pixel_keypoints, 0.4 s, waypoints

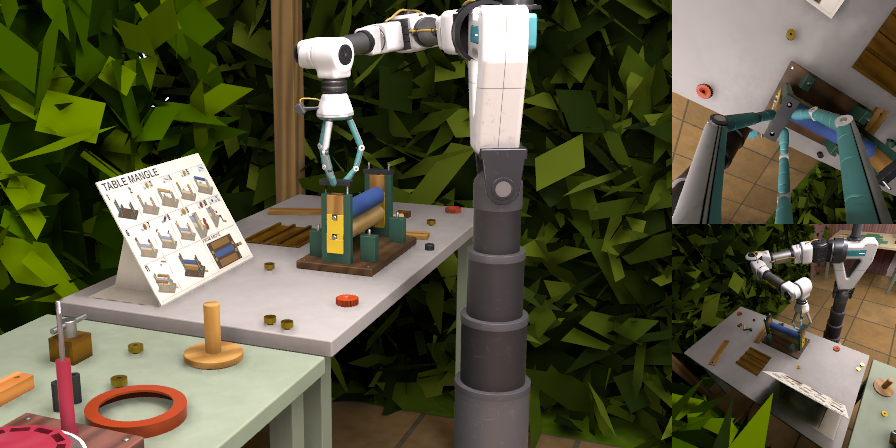R 3 -105 2188, 3 97 24, 41 -23 88, 26, tips 0 -21 200, 17 9 199, -16 10 199. Base. Camera 634, -1 -97 -24

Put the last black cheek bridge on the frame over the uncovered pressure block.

R499371502497448505503444499t500509497i496493498m505493498 B500500500
